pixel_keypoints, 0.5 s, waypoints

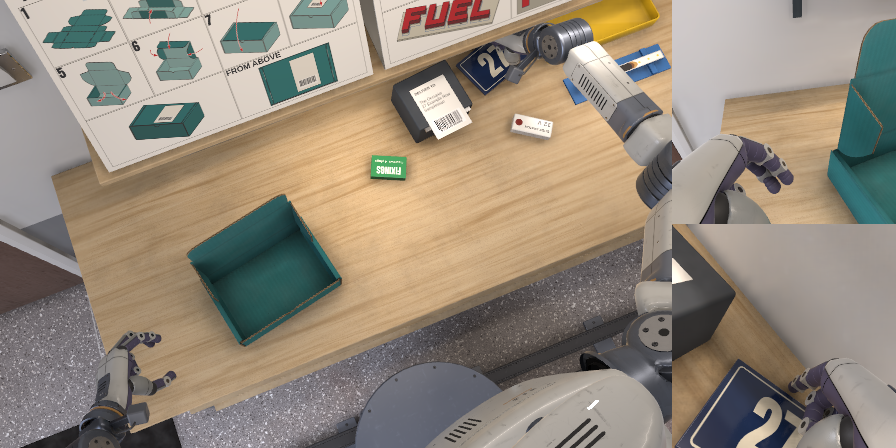R 331 -344 1437, 1 24 97, -65 -74 19, 71, tips 15 -12 123, 15 105 124, 6 43 74, -10 40 66, -21 39 59. L -296 226 1163, 48 -6 87, 49 84 -21, 50, tips 15 -14 125, 23 -79 125, 6 -80 125, -9 -40 66, -21 -39 60. Base. Camera 1332, -1 -24 -97

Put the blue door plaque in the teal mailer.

R671208501669268502646236499t500510502i500490502m500500500r500500500l500500500 L269726500334729500314670500t500500500i500500500m500500500r500500500l500500500 B500500500
